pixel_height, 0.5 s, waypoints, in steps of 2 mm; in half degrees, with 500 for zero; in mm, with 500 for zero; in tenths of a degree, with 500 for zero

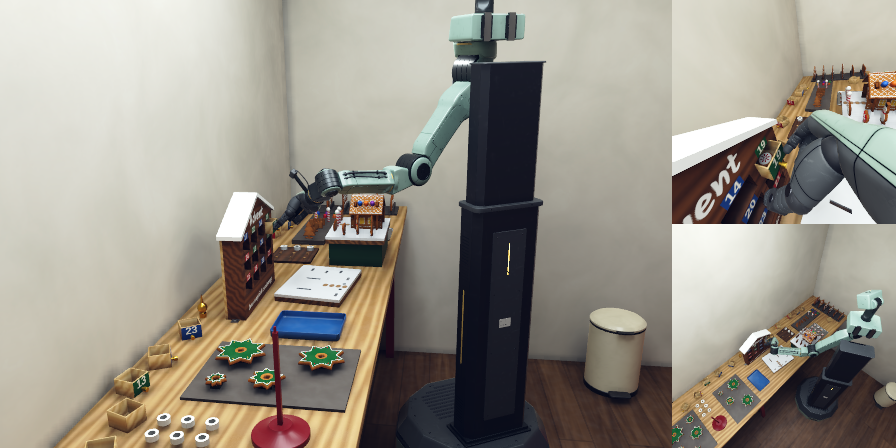R -199 525 1863, -71 70 1, 9 8 99, 42, tips 20 14 149, 19 99 150, 8 52 89, -13 49 80. Base. Camera 1611, -1 28 96, 100 2 0

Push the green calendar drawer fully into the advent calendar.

R271223543500500500499t500500500i500500500m500500499r500499499
